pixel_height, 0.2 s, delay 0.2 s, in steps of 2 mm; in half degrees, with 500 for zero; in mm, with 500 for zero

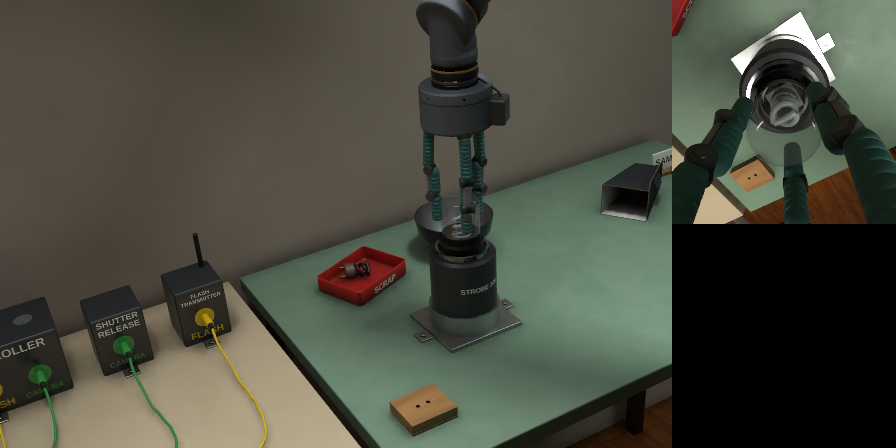R 125 547 1075, 0 100 0, 80 0 61, 53. Camera 1538, -5 45 89, 99 10 0

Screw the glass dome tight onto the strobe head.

R460217492500490500492
